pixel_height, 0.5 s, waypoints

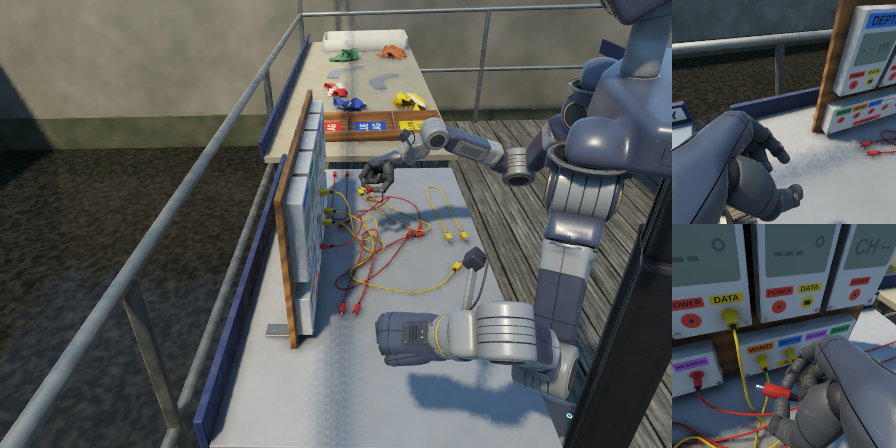R 76 630 1181, -37 84 -39, -76 -3 65, 1, tips 18 34 106, 19 56 108, 7 44 65, -10 40 59, -21 39 53. L 88 565 564, 5 79 61, 99 3 -11, 15, tips 15 -26 124, 15 -68 126, 7 -43 74, -10 -40 66, -22 -39 59. Base. Camera 809, -2 53 85, 100 3 0

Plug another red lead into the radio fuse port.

R366195208500543500499t502517490i504484490m500501497r499502498l500501498 L400333244500500500501t500500500i500500500m500500500r500500500l500500499 B500500500
